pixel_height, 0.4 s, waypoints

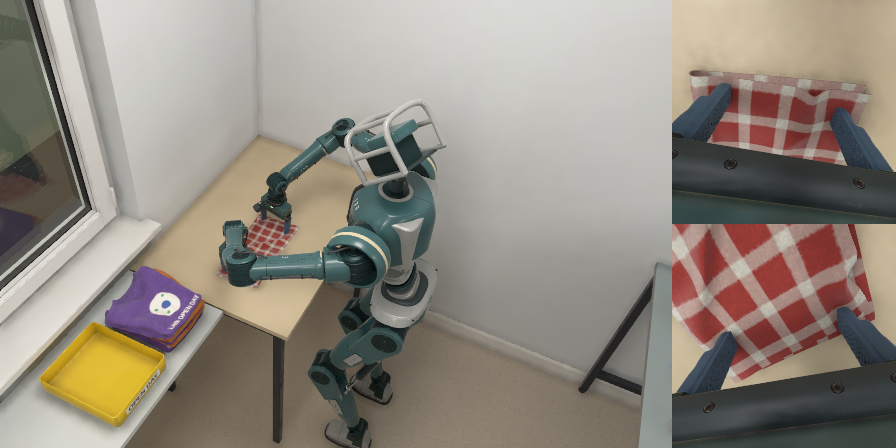R -109 1633 1635, -4 100 3, -81 -5 59, 99. L -218 1633 1384, 3 100 -2, -88 4 47, 99. Base. Camera 1649, 5 70 71, 100 -7 0

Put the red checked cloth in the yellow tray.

R271216050501511499495 L240266051502488502497 B500500500
